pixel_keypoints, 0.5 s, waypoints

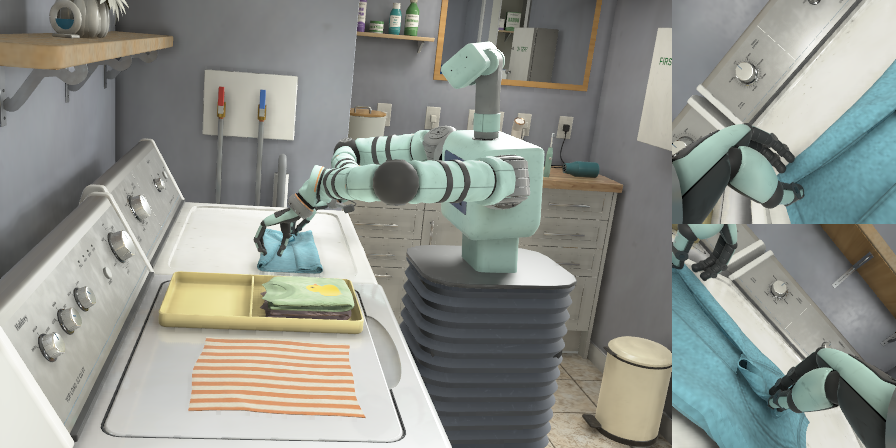R -111 17 1902, -41 89 20, -91 -38 -19, 0, tips 13 35 105, 18 44 106, 3 37 105. L -152 63 1692, -14 96 25, 99 11 12, 23, tips 10 -21 105, 20 -58 105, 3 -56 105. Base. Camera 529, 8 -96 -26

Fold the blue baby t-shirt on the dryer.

R476448500t506541473i496473484m502488491 L437465505442538505427537506t501500499i498501500m500500500 B500500500
